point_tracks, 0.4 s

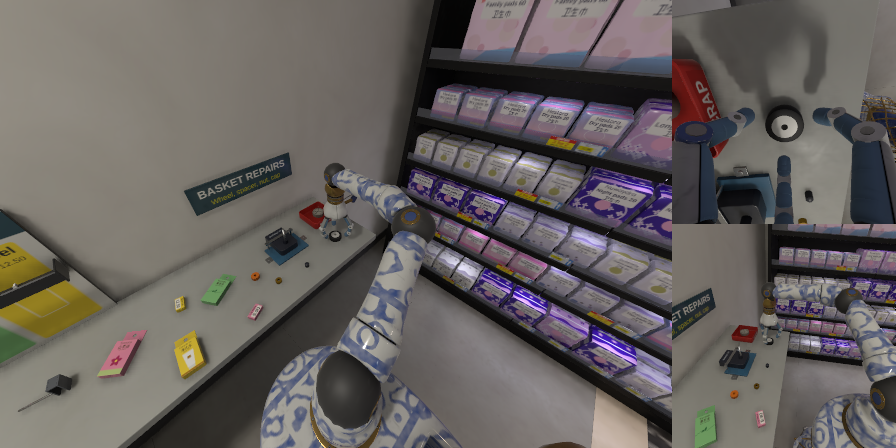R -2 26 895, 0 74 67, 15 66 -73, 74, tips 0 -46 146, 39 22 147, -39 23 147. Base. Camera 651, 0 -75 -66
0: (334.4, 205.6, 0.815)
1: (332.9, 221.6, 0.930)
2: (336.3, 237.8, 0.861)
3: (0.000, -0.046, 0.146)
4: (0.039, 0.022, 0.147)
5: (-0.039, 0.023, 0.147)
base: (0.000, 0.000, 0.000)

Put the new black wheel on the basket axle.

0: (334.4, 209.2, 0.821)
1: (333.0, 225.5, 0.933)
2: (336.1, 239.9, 0.871)
3: (0.000, -0.039, 0.142)
4: (0.034, 0.020, 0.141)
5: (-0.034, 0.019, 0.141)
